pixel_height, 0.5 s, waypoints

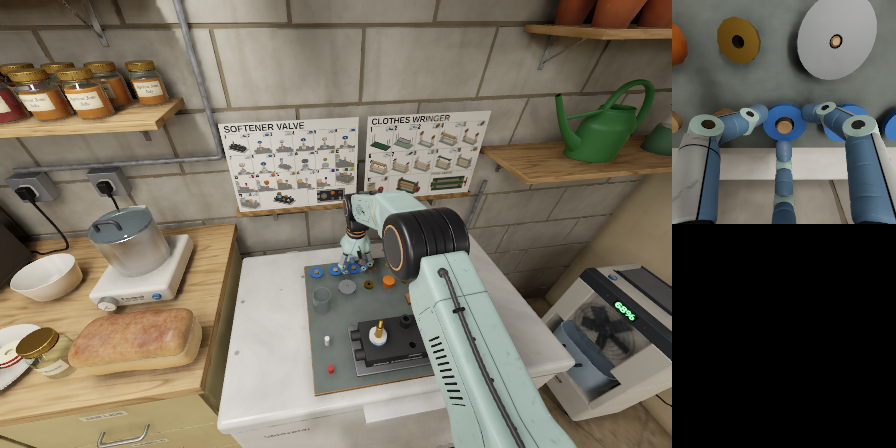R 61 674 603, 0 100 0, -93 0 36, 38, tips 0 -26 147, 24 14 147, -23 13 147. Base. Camera 704, 0 63 78, 100 0 0

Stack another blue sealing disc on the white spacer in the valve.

R355263065501500500485t500505498i494496497m506496498 B499500500
